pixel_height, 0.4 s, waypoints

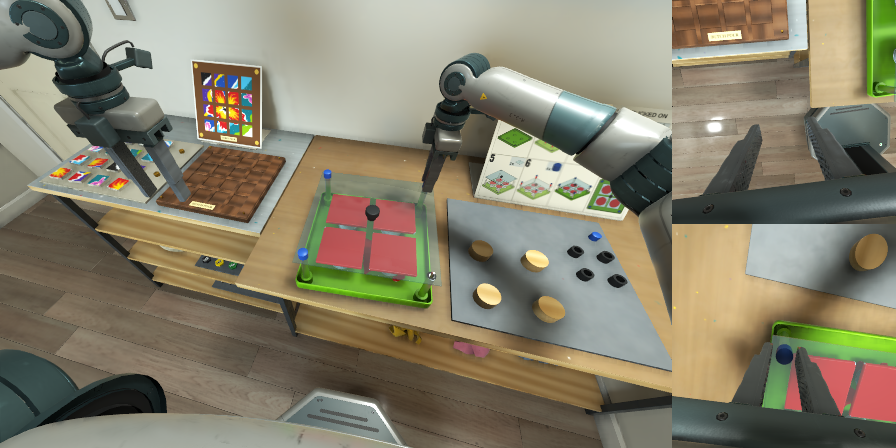R 244 456 529, 0 100 0, -17 0 -98, 31. L -318 330 359, 0 100 0, 99 0 -17, 60. Base. Camera 587, 0 77 64, 100 0 0

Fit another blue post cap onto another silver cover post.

R427180136500500500505 L164190257500500500500 B500500500
